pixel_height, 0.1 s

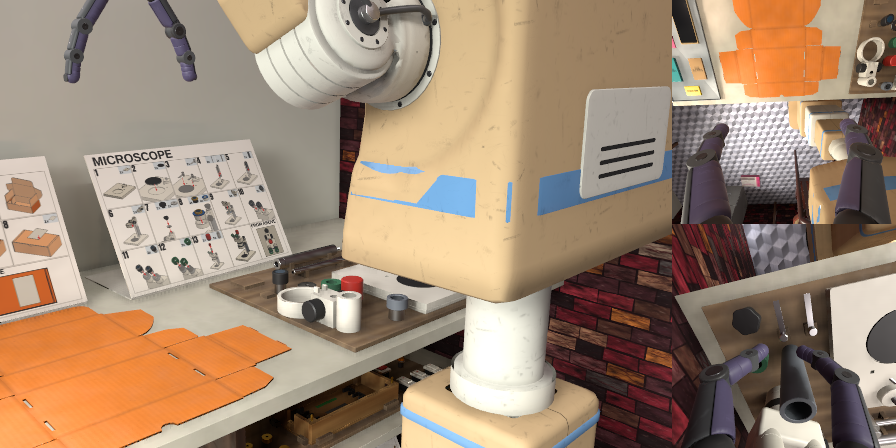R 327 370 1347, 0 100 0, -87 0 -49, 32, tips 0 -26 146, 0 22 147. L -240 13 804, 0 100 0, 73 0 69, 126, tips 0 75 146, 0 -74 147. Base. Camera 452, 0 24 97, 100 -1 0

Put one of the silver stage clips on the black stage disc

R488243079501500500490t500504498i500490497 L133069439 B500500500
